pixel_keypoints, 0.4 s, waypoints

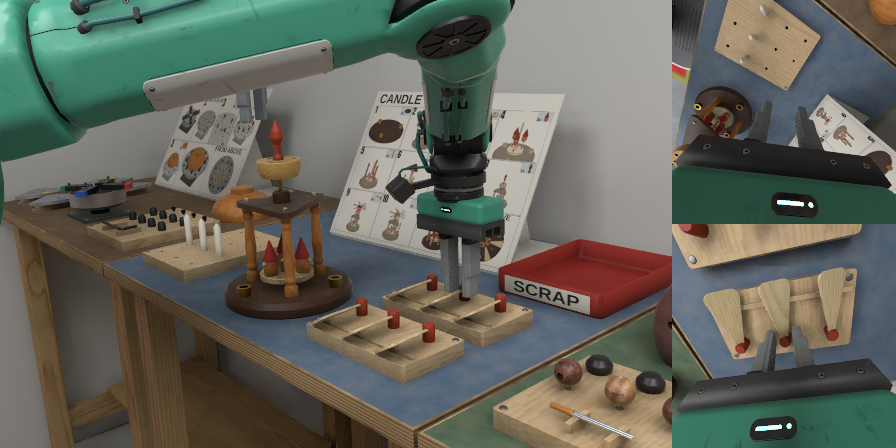R 166 81 947, 6 97 24, -62 -15 77, 22. L -144 -191 1244, 6 97 24, 52 -24 82, 32. Base. Camera 362, -6 -97 -24

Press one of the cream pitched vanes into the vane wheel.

R621458500629592510617587492 L411230500
